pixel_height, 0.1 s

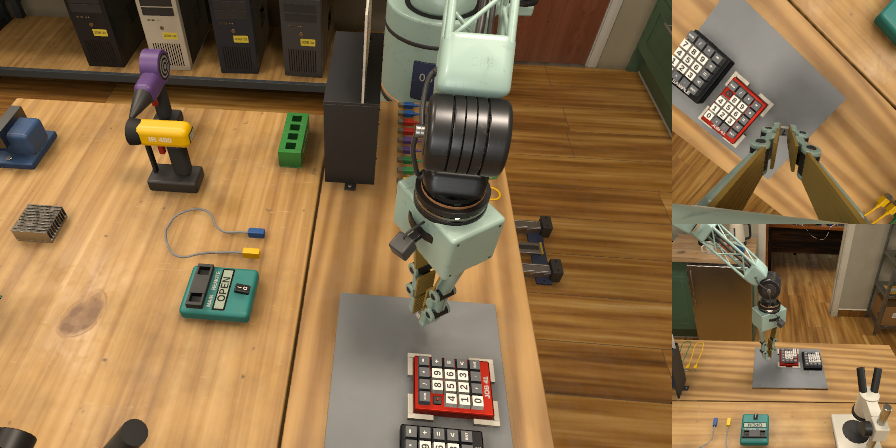R 139 705 458, 0 100 0, -48 0 88, 15. Base. Camera 790, 0 75 67, 100 0 0

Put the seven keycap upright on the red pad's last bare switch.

R426316084500458500497 B500500500
